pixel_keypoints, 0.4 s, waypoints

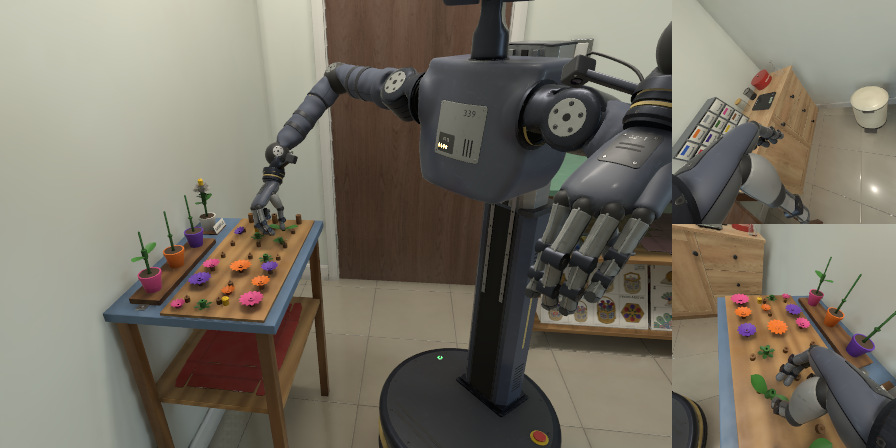R -173 13 1236, 36 92 18, -75 40 -53, 23, tips 14 28 124, 24 66 125, 7 66 125, -10 40 66, -21 39 60. L 235 44 415, 5 90 43, 85 -26 46, 96, tips 15 12 123, 21 -106 124, 4 -106 125, -13 -107 122, -28 -104 102. Base. Camera 588, -5 -90 -43

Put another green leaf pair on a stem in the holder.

R427461504450514504437523504t500500500r500500500l501500500 L766385500 B500500500
